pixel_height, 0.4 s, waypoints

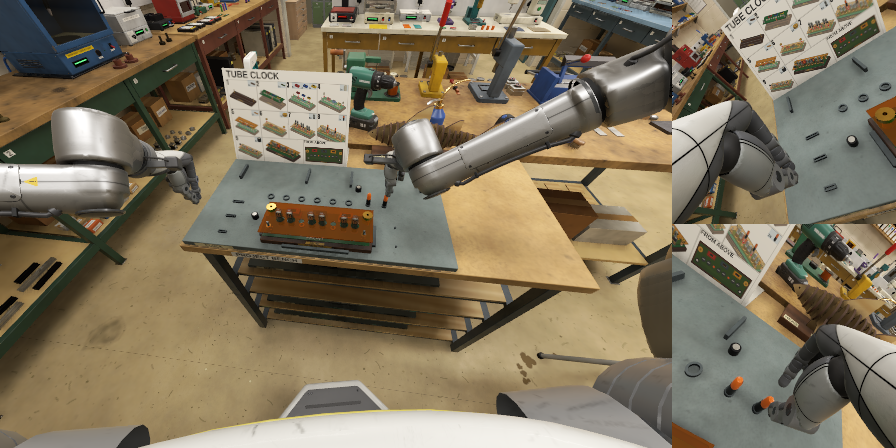R 149 455 518, 0 100 0, 12 0 99, 10, tips 15 32 134, 17 70 135, 7 47 80, -11 43 71. L -333 389 414, 0 100 0, 6 0 -100, 0, tips 17 -41 134, 19 -54 135, 7 -47 79, -11 -44 71. Base. Head -4 50. Camera 550, 0 77 64, 100 0 0

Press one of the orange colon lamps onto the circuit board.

R387188089500500500501t500500500i500500500m500500500r500500500 L194195161500500500500t499505499i499489501m500500499r500500499
